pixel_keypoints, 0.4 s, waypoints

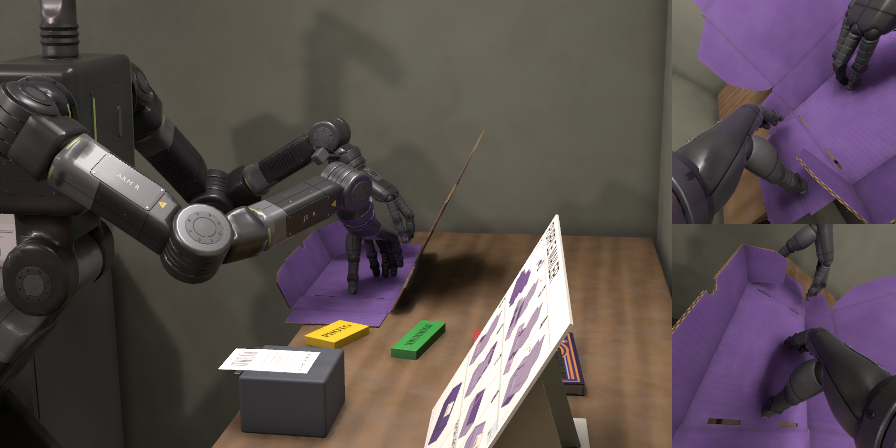R 56 100 1935, 4 97 24, 44 -23 87, 96, tips 15 -12 123, 21 106 124, 4 107 125, -13 107 121, -28 104 102. L 83 21 2130, 2 97 22, -93 -6 35, 96, tips 17 12 123, 21 -106 124, 4 -106 125, -13 -107 122, -28 -104 102. Base. Camera 1398, -2 -97 -22

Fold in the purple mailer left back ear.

R528491502516599501541576499t500500500i500500500m500503501r500501500l500501499 L562419535539501539588508529t499500501i500500500m500500500r500500500l500500500 B500500500
